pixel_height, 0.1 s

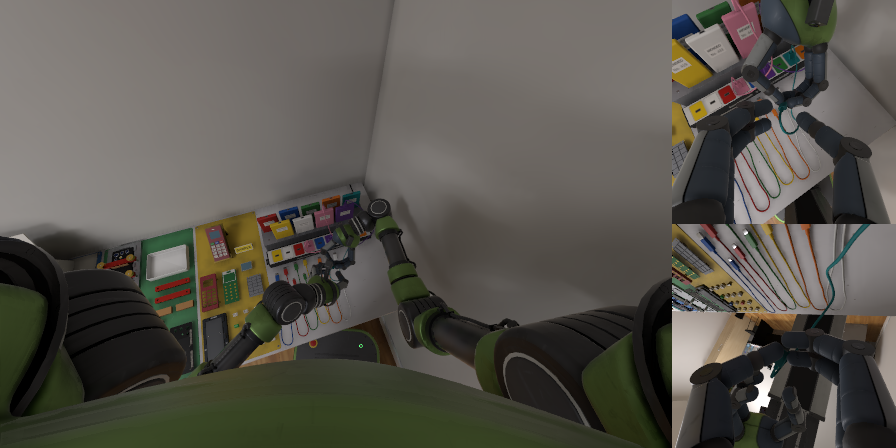R -9 797 265, -39 65 -65, 91 40 -14, 0, tips 0 -9 129, 12 6 129, -12 10 131. L -15 742 228, 16 75 65, 94 8 -32, 26, tips 0 22 146, 12 -21 147, -12 -21 147. Base. Head 3 62. Camera 953, 0 88 47, 100 0 0

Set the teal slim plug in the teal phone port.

R332265155t500503498i500500500m500497498 L329271205518537524501t500501500i500500500m500499500 E500500
